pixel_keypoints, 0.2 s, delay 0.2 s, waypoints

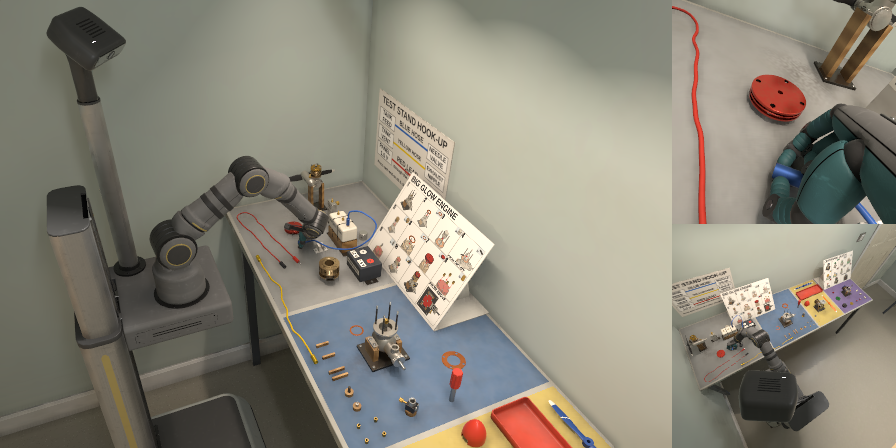R -125 70 1843, -36 74 57, 14 -56 82, 3, tips 11 28 90, 16 47 92, 5 38 52. Base. Camera 1108, 2 -82 -57

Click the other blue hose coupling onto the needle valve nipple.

R474491501462535499463526503t500497500i500503500m500500500 B500500500
